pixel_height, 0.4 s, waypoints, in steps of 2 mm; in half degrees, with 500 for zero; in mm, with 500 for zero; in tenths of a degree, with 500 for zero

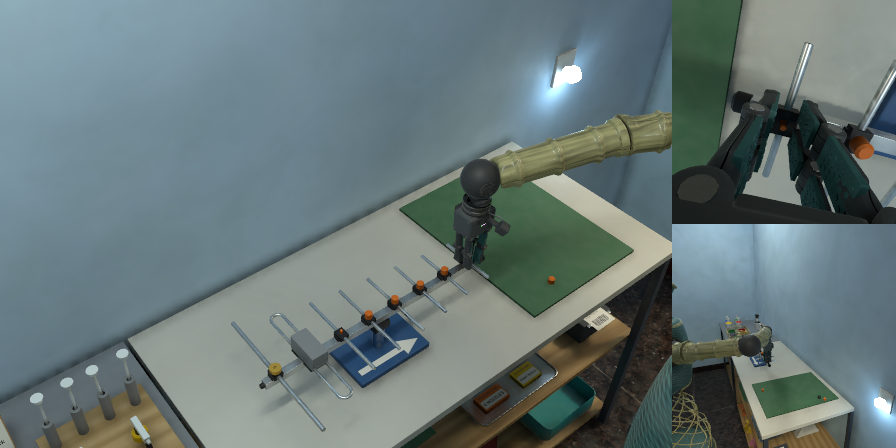R 306 1288 1329, 0 100 0, -80 0 -60, 21. Base. Camera 2231, 0 67 75, 100 0 0

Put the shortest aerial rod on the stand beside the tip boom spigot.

R467255471500500500518 B500500500
